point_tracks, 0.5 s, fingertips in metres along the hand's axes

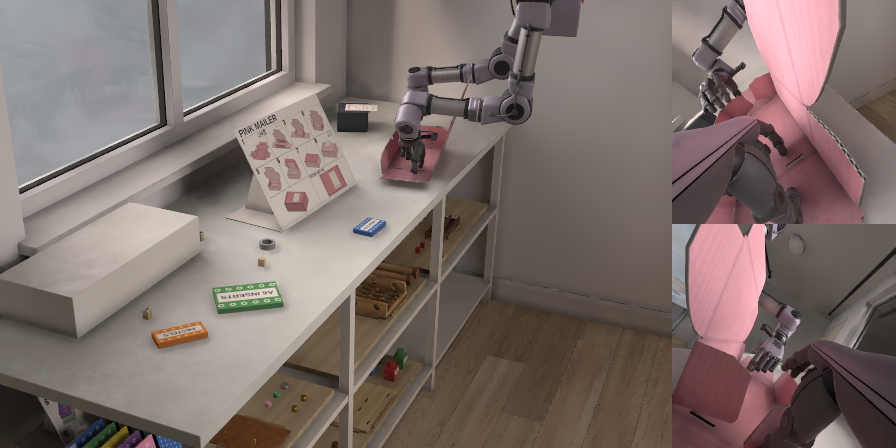R 260 -310 3050, -14 94 -30, -20 -32 -93, 95, tips 14 -9 124, 25 101 126, 5 101 125, -16 102 121, -38 95 107. L 255 -172 2869, 0 91 41, -25 40 -88, 26, tips 17 -20 115, 24 -78 117, 5 -44 73, -11 -41 64, -27 -38 58. Base. Camera 1793, 1 -91 -41
0: (416.0, 99.1, 3.085)
1: (413.9, 138.1, 3.103)
2: (409.9, 123.9, 2.996)
3 thumb: (0.014, -0.009, 0.124)
4 index: (0.025, 0.101, 0.126)
5 middle: (0.005, 0.101, 0.125)
6 ring: (-0.016, 0.102, 0.121)
7 little: (-0.038, 0.095, 0.107)
10: (416.8, 132.8, 2.819)
11: (414.0, 171.2, 2.849)
12: (416.4, 166.3, 2.889)
13 thumb: (0.017, -0.020, 0.115)
14 index: (0.024, -0.078, 0.117)
15 middle: (0.005, -0.044, 0.073)
16 ring: (-0.011, -0.041, 0.064)
17 little: (-0.027, -0.038, 0.058)
base: (0.000, 0.000, 0.000)

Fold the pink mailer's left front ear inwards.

0: (409.5, 105.6, 3.030)
1: (403.3, 144.7, 3.049)
2: (399.6, 131.0, 2.945)
3 thumb: (0.016, -0.007, 0.125)
6 ring: (-0.016, 0.102, 0.122)
7 little: (-0.039, 0.098, 0.105)
10: (417.9, 136.8, 2.822)
11: (414.7, 176.0, 2.844)
12: (417.8, 169.6, 2.897)
13 thumb: (0.015, -0.009, 0.118)
14 index: (0.025, -0.083, 0.119)
15 middle: (0.005, -0.044, 0.072)
16 ring: (-0.011, -0.041, 0.065)
